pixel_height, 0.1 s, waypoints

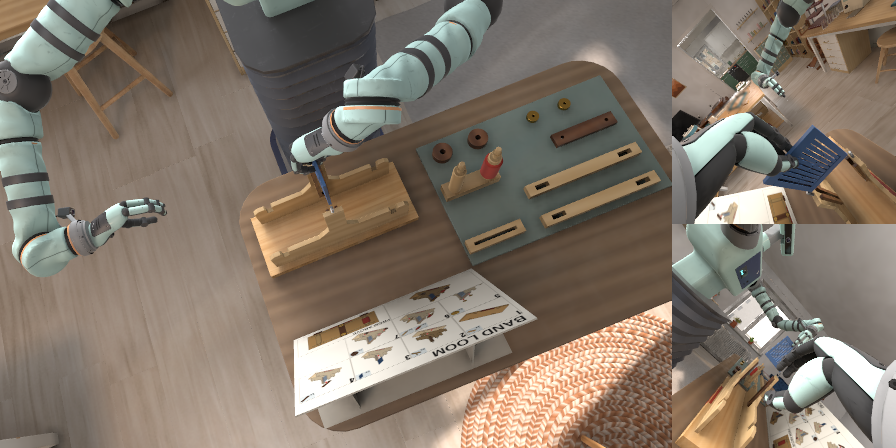R -434 865 307, 66 70 26, 66 -71 25, 30, tips 12 18 104, 18 61 105, 3 61 105. L -117 766 355, -4 100 9, 95 1 30, 1, tips 12 -33 105, 17 -47 105, 3 -46 105. Base. Camera 1117, -10 95 30, 99 10 0

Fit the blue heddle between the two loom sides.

R154213251500500500501t501500500i500500500m500501500 L315166338501500500499t500488496i500507497m501505498 B500500500
